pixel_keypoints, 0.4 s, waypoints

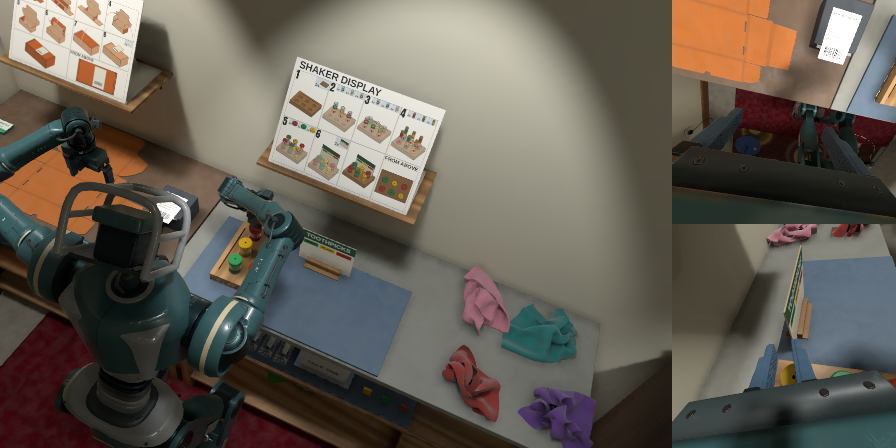R -159 2 1821, 70 49 52, -5 76 -65, 22. L -677 -124 1643, -12 63 77, 91 38 -16, 110. Base. Camera 1566, 12 -63 -77

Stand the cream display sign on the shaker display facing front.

R423464513455493500451507500 L248385500 B500500500
